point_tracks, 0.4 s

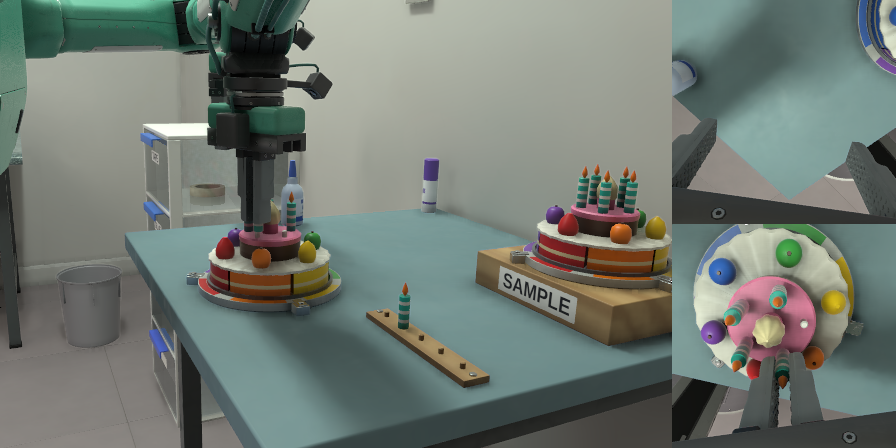R -93 -15 735, -3 97 24, 78 17 -60, 9. L -135 -128 942, -2 97 23, -43 20 -88, 104. Camera 260, 3 -97 -23
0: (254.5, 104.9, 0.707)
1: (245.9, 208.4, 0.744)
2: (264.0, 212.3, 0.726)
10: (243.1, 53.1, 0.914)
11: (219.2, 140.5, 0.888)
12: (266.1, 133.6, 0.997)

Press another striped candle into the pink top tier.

0: (254.2, 110.2, 0.707)
1: (247.4, 214.2, 0.740)
2: (261.5, 216.6, 0.730)
10: (243.1, 53.1, 0.914)
11: (219.3, 140.6, 0.888)
12: (266.2, 133.6, 0.997)
